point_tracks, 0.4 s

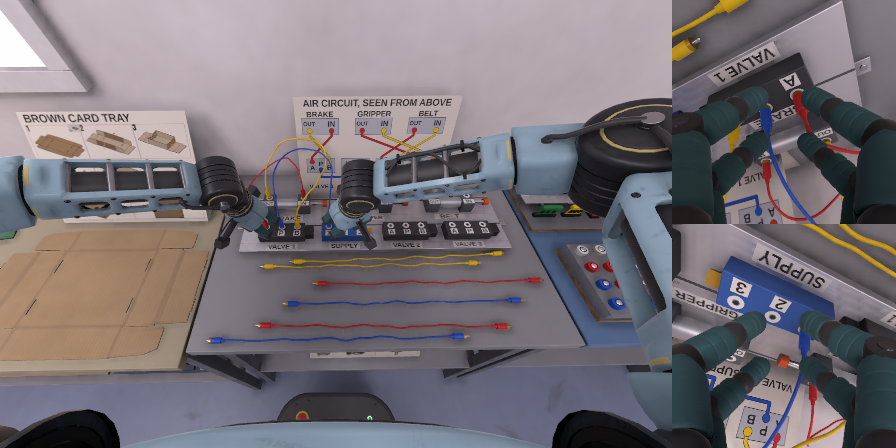R 23 -1 641, -8 27 96, -89 41 -19, 21, tips 19 -19 131, 19 18 131, -19 19 131, -19 -18 131. L -184 2 637, 3 30 95, -90 -40 15, 21, tips 19 19 131, 19 -18 131, -19 -19 131, -19 18 131. Base. Head 0 53. Camera 626, 0 -60 -80
0: (351.3, 205.9, 0.526)
1: (351.8, 219.0, 0.645)
2: (336.9, 225.9, 0.637)
3: (0.019, -0.019, 0.131)
4: (0.019, 0.018, 0.131)
5: (-0.019, 0.019, 0.131)
6: (-0.019, -0.018, 0.131)
10: (240.6, 205.5, 0.523)
11: (251.6, 220.3, 0.640)
12: (266.1, 227.1, 0.634)
13: (0.019, 0.019, 0.131)
14: (0.019, -0.018, 0.131)
15: (-0.019, -0.019, 0.131)
16: (-0.019, 0.018, 0.131)
base: (0.000, 0.000, 0.000)
head: (0.001, 0.925)

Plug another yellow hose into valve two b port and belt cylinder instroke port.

0: (363.7, 191.6, 0.501)
1: (380.7, 216.1, 0.603)
2: (369.3, 229.9, 0.594)
3: (0.019, -0.020, 0.131)
4: (0.019, 0.019, 0.131)
5: (-0.019, 0.020, 0.131)
6: (-0.019, -0.019, 0.131)
10: (225.0, 192.4, 0.500)
11: (218.9, 218.1, 0.599)
12: (230.0, 232.0, 0.590)
14: (0.019, -0.019, 0.131)
16: (-0.019, 0.020, 0.131)
head: (0.003, 0.923)
